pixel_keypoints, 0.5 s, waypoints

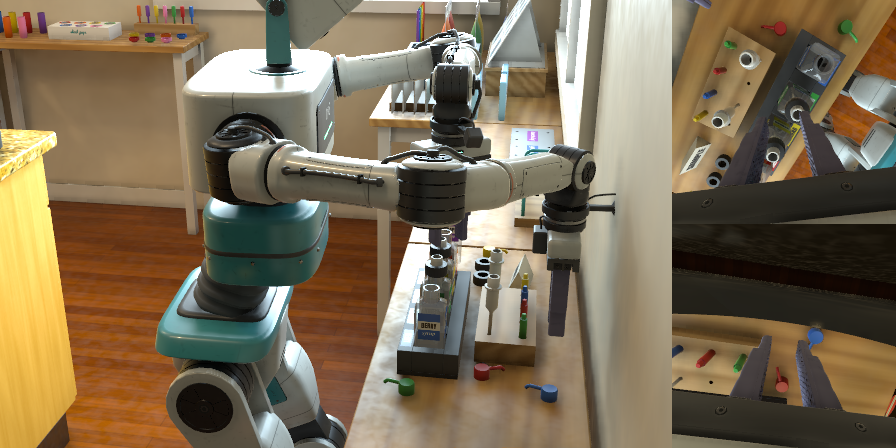R 349 155 1462, 2 92 38, -20 38 -90, 32. L 189 18 1554, 2 93 38, -90 18 -39, 40. Base. Camera 815, -2 -92 -38

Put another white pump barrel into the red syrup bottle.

R723542500 L660423530655530521658510539 B500500500
